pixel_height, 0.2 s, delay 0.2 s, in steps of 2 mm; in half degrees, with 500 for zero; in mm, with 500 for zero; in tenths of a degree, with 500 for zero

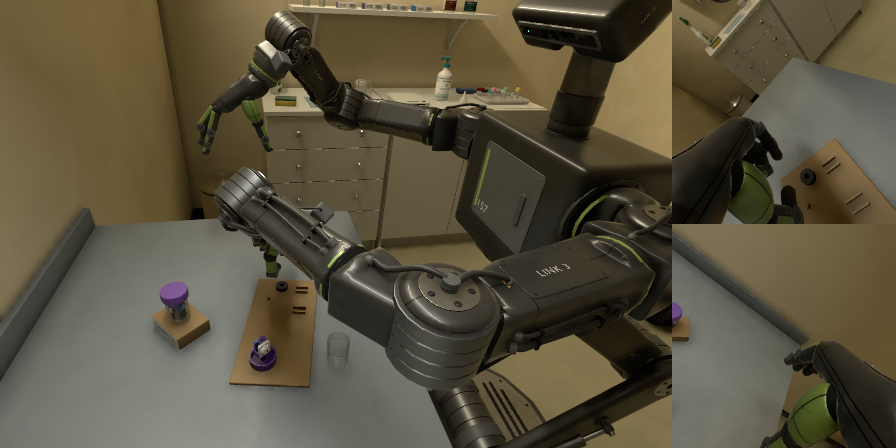R -179 274 712, 0 100 0, -98 0 -18, 96, tips 15 -12 123, 21 106 124, 4 106 125, -13 107 122, -28 104 102. L -84 437 558, -1 100 2, -10 2 -99, 19, tips 17 -23 106, 17 -70 108, 7 -43 74, -9 -40 66, -21 -39 60. Base. Camera 1272, 2 53 85, 100 -5 0

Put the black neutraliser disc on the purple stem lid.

R236146499500500500500 L280278394500484501499t500499500i500501499m499500500r499500500l500500501
